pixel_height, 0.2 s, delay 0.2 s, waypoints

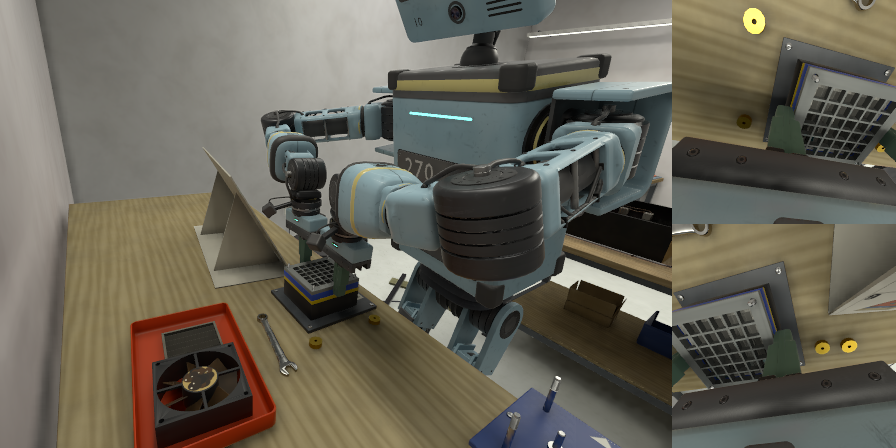R -44 362 723, 4 100 -4, -57 5 82, 0. L 36 362 610, -3 100 5, -58 -5 81, 0. Base. Camera 432, 3 34 94, 100 -8 0

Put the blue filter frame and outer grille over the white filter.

R303260071499499499501 L339289070501501502500 B500500500
